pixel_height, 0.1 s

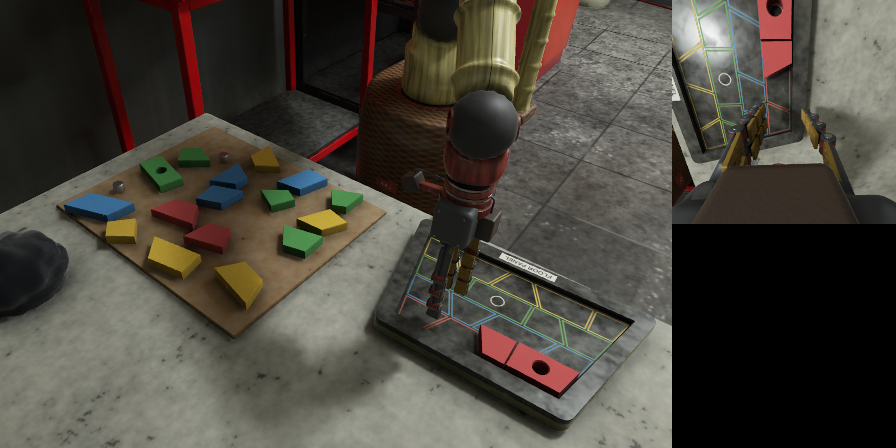R 177 608 575, -2 100 -4, -56 -5 -83, 58. Base. Camera 709, 1 64 77, 100 -2 0

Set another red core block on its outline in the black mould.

R409277101501499500500 B500500500
